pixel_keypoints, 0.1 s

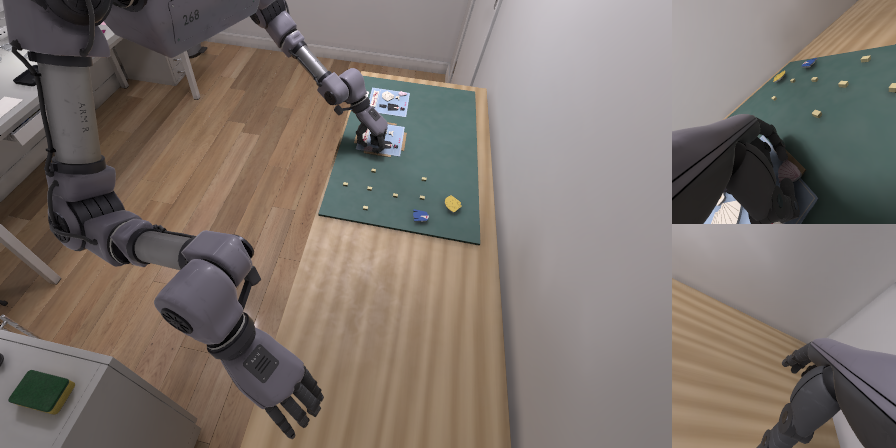R -82 247 582, -3 61 79, 84 44 -31, 96, tips 15 -12 123, 26 105 124, 5 106 125, -16 106 122, -40 102 103. L 116 -250 1238, -4 66 75, -86 -41 31, 12, tips 16 -26 108, 22 -64 109, 5 -43 71, -11 -40 63, -27 -38 57. Base. Camera 1654, 3 -61 -79

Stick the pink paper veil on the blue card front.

Rt500500500 L537339497531385496535388499t501496499i500504498m500500497r500500497l500500498 B500500500
